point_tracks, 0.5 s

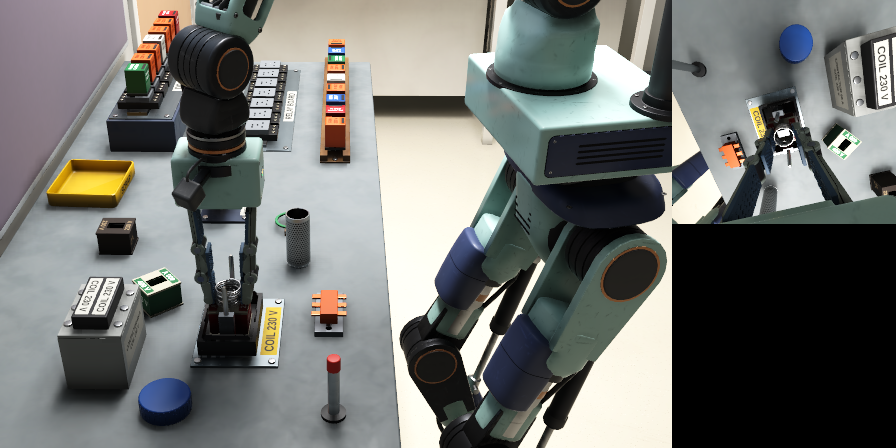R -130 72 1024, 0 86 51, -100 0 0, 31. Base. Camera 1451, 0 -86 -51
0: (220.2, 196.0, 0.963)
1: (248.0, 283.3, 1.024)
2: (205.6, 283.1, 1.024)
base: (0.000, 0.000, 0.000)

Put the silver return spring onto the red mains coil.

0: (220.5, 195.6, 0.962)
1: (256.0, 282.9, 1.024)
2: (198.5, 282.7, 1.024)
